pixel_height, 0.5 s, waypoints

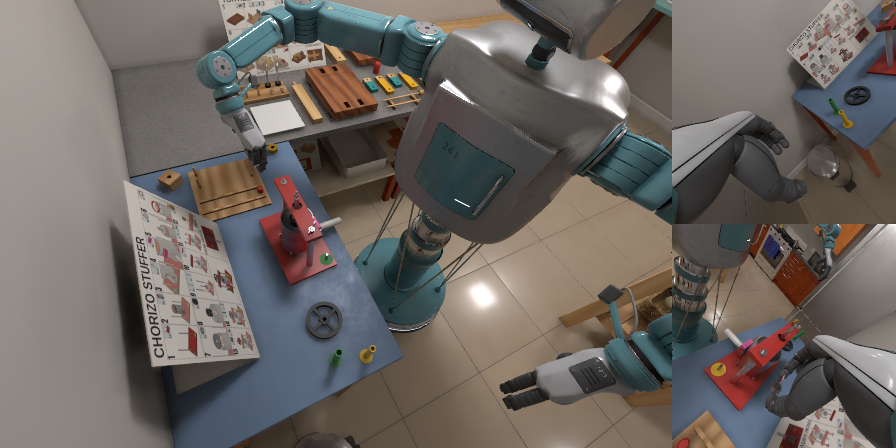R -146 604 578, 0 100 0, 60 0 -80, 18, tips 15 24 124, 15 70 125, 7 45 63. L 365 539 66, 0 100 0, 94 0 35, 52, tips 15 -13 124, 21 -80 125, 4 -80 125. Base. Camera 840, 8 83 55, 99 -10 0

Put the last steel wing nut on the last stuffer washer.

R277167239500441499485t501516496i502484496m500500500 L524383301500500500499t500500500i500499500m500499500 B500500500
